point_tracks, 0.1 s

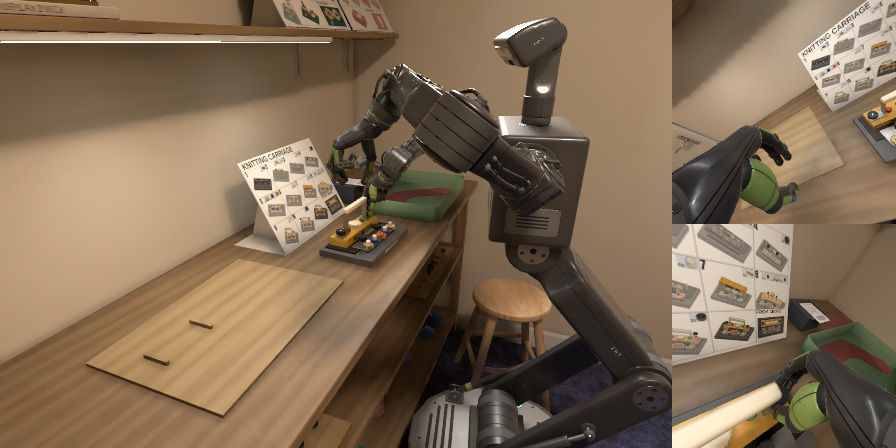R 105 -44 1452, -20 92 33, -18 -36 91, 21, tips 15 29 124, 24 65 125, 6 66 125, -10 42 57, -22 41 52. L 39 -99 980, 2 93 37, 95 9 -29, 31, tips 15 -23 124, 24 -69 125, 6 -70 125, -10 -40 66, -21 -39 60. Base. Camera 574, -1 -93 -37
0: (376.1, 173.8, 1.413)
1: (369.1, 211.6, 1.433)
2: (365.9, 207.3, 1.471)
3: (0.015, 0.029, 0.124)
4: (0.024, 0.065, 0.125)
5: (0.006, 0.066, 0.125)
6: (-0.010, 0.042, 0.057)
7: (-0.022, 0.041, 0.052)
10: (352.3, 121.9, 0.936)
11: (364.2, 178.3, 0.973)
12: (341.5, 176.8, 0.987)
13: (0.015, -0.023, 0.124)
14: (0.024, -0.069, 0.125)
15: (0.006, -0.070, 0.125)
16: (-0.010, -0.040, 0.066)
17: (-0.021, -0.039, 0.060)
base: (0.000, 0.000, 0.000)

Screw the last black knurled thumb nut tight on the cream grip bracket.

0: (376.1, 173.8, 1.413)
1: (369.1, 211.5, 1.434)
2: (366.1, 207.4, 1.470)
3: (0.015, 0.028, 0.124)
4: (0.024, 0.065, 0.126)
5: (0.006, 0.066, 0.126)
6: (-0.010, 0.042, 0.058)
7: (-0.022, 0.041, 0.053)
10: (352.1, 122.0, 0.936)
11: (364.1, 178.4, 0.972)
12: (341.3, 177.0, 0.987)
15: (0.006, -0.070, 0.124)
